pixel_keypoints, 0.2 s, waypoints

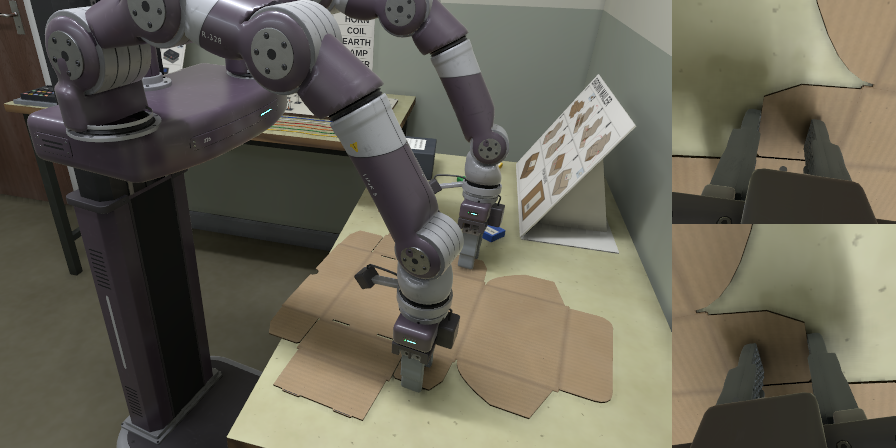R 116 207 726, 3 82 58, -44 53 -73, 37. L 258 63 987, -6 91 40, -43 34 -83, 37. Base. Camera 549, 1 -87 -49

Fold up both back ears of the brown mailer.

R587619505587688503575728509 L642459493629554496634539491 B500500500
